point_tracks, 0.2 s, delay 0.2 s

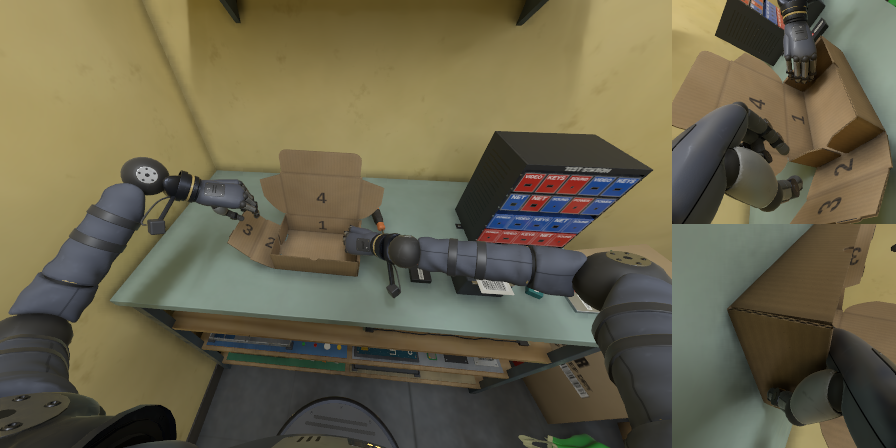R 70 57 698, 11 -8 99, -99 -2 11, 3, tips 18 38 123, 21 56 124, 3 56 124, -12 56 120, -28 55 110. L -235 -20 597, 15 39 91, -98 17 9, 15, tips 15 -26 124, 15 -68 125, 7 -44 74, -10 -40 66, -22 -39 60. Base. Head 7 46. Camera 572, 0 -70 -72
0: (356.8, 248.9, 0.579)
1: (361.1, 241.4, 0.696)
2: (353.7, 241.2, 0.699)
3: (0.018, 0.038, 0.123)
4: (0.021, 0.056, 0.124)
5: (0.003, 0.056, 0.124)
6: (-0.012, 0.056, 0.120)
7: (-0.028, 0.055, 0.110)
10: (218.8, 192.1, 0.488)
11: (240.7, 216.5, 0.598)
12: (253.1, 214.2, 0.595)
13: (0.015, -0.026, 0.124)
14: (0.015, -0.068, 0.125)
15: (0.007, -0.044, 0.074)
16: (-0.010, -0.040, 0.066)
17: (-0.022, -0.039, 0.060)
base: (0.000, 0.000, 0.000)
head: (0.120, 0.800)

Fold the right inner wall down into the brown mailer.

0: (362.5, 248.6, 0.583)
1: (365.6, 241.5, 0.700)
2: (359.2, 241.3, 0.703)
3: (0.022, 0.076, 0.102)
4: (0.020, 0.037, 0.115)
5: (0.005, 0.045, 0.119)
6: (-0.012, 0.055, 0.119)
10: (220.7, 185.9, 0.489)
11: (242.3, 213.7, 0.596)
12: (254.7, 211.2, 0.593)
14: (0.014, -0.067, 0.125)
15: (0.007, -0.043, 0.074)
17: (-0.021, -0.039, 0.060)
